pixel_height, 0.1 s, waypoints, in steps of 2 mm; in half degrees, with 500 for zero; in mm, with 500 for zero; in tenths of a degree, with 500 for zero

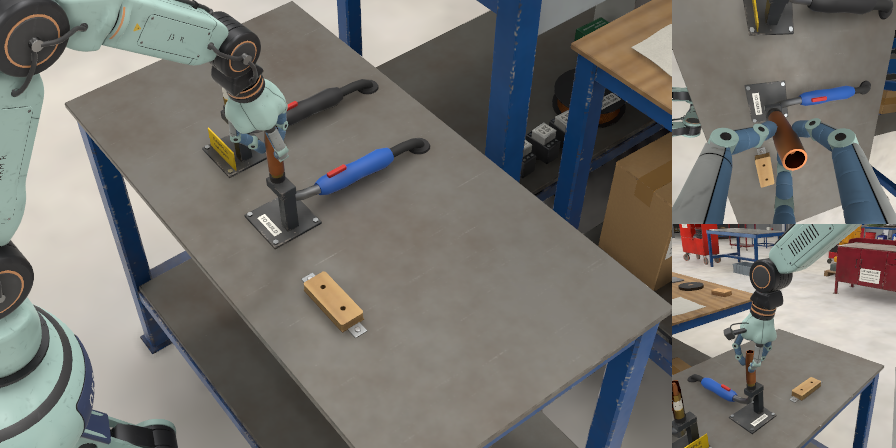R -158 1097 1202, 16 97 20, 99 -16 0, 21, tips 0 -18 146, 16 10 146, -16 10 145. Base. Camera 2081, -4 73 68, 100 5 0

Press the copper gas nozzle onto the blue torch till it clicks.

R272146489500500500486t500527483i468481476m531482476 B500500500
